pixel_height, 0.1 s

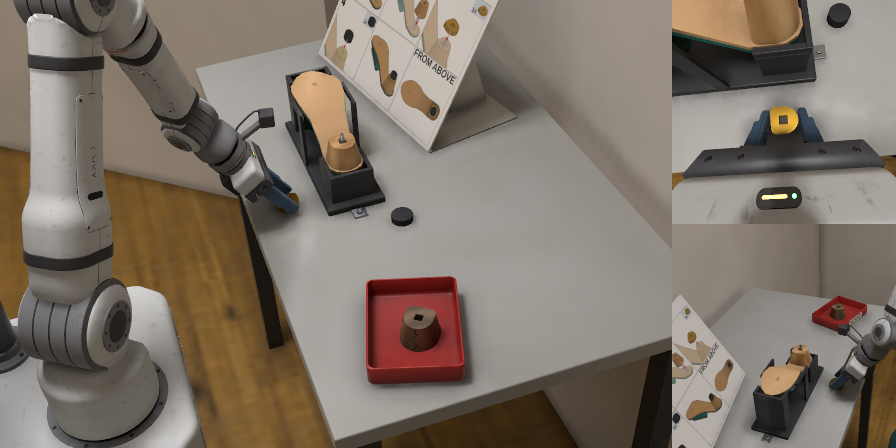R -164 937 1178, 55 82 16, 28 0 -96, 40. Camera 957, -6 65 76, 100 9 0

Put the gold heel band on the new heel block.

R284181051500500500461
